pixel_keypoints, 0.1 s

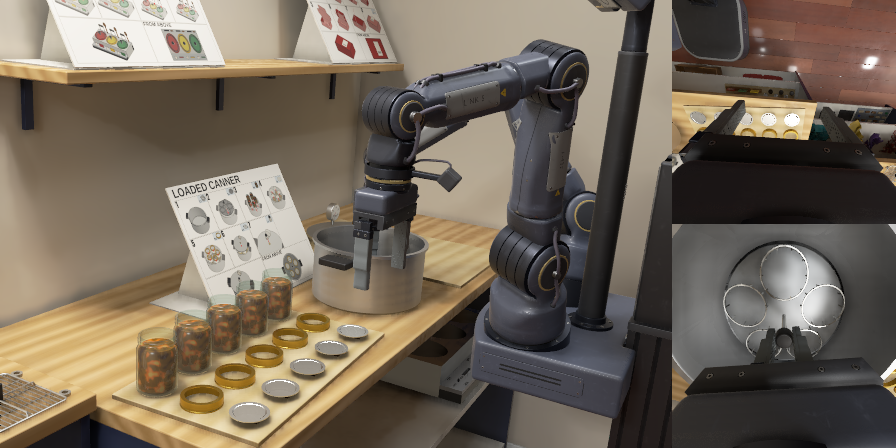R 81 69 1766, -7 97 25, 16 26 -95, 23. L 64 65 1077, -6 96 25, -49 19 -85, 110. Base. Camera 613, 7 -97 -25

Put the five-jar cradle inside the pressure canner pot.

R538469500530536511536552489 L551444500529579515557555486 B500500500
